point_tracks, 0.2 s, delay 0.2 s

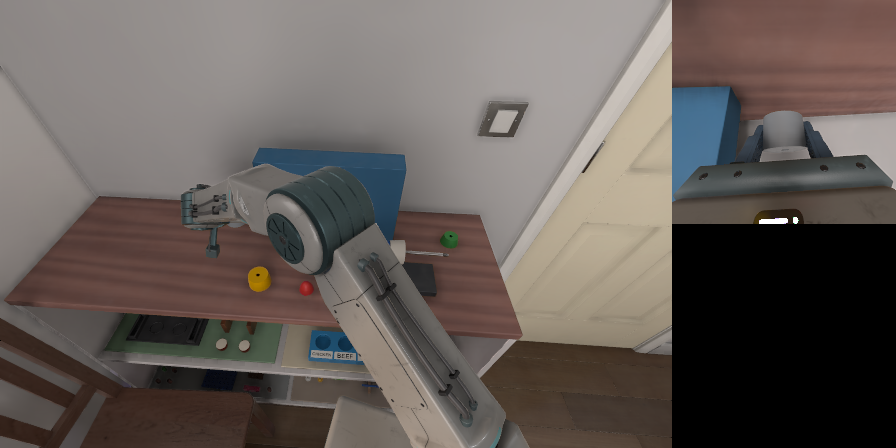R -265 -25 820, -3 1 100, -100 1 -3, 53. Base. Head 17 46. Camera 1493, 0 -70 -72
0: (218.9, 211.2, 0.700)
1: (248.3, 213.5, 0.822)
2: (220.5, 213.7, 0.819)
base: (0.000, 0.000, 0.000)
head: (0.300, 0.799)

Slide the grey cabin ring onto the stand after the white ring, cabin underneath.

0: (224.0, 201.8, 0.648)
1: (254.9, 217.7, 0.764)
2: (227.2, 212.9, 0.766)
